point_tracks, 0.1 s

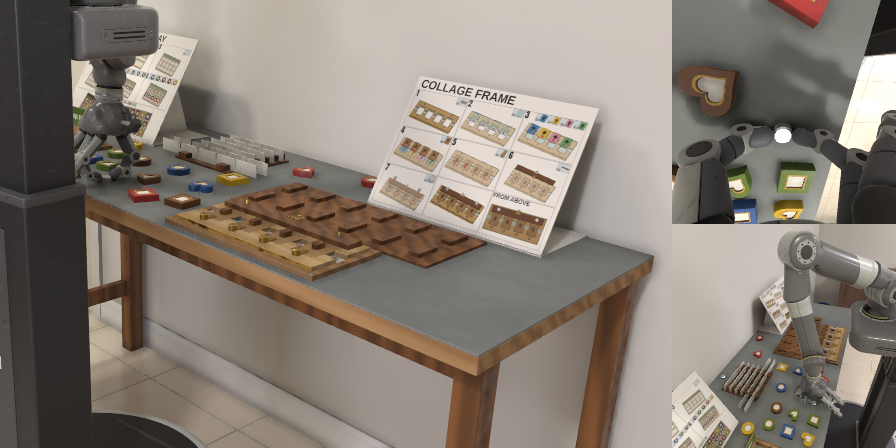R -507 -97 1886, -12 96 25, -65 12 -75, 21, tips 0 -25 157, 30 123 158, 0 20 160, -30 123 158. Base. Camera 539, 6 -95 -32
0: (106.6, 124.9, 1.856)
1: (111.9, 178.2, 1.902)
2: (95.8, 179.7, 1.871)
3: (0.000, -0.025, 0.157)
4: (0.030, 0.123, 0.158)
5: (0.000, 0.020, 0.160)
6: (-0.030, 0.123, 0.158)
base: (0.000, 0.000, 0.000)

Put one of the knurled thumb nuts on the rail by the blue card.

0: (106.6, 124.2, 1.856)
1: (108.9, 177.8, 1.896)
2: (98.8, 178.8, 1.876)
3: (0.000, -0.022, 0.156)
4: (0.030, 0.116, 0.164)
5: (0.000, 0.016, 0.158)
6: (-0.030, 0.115, 0.164)
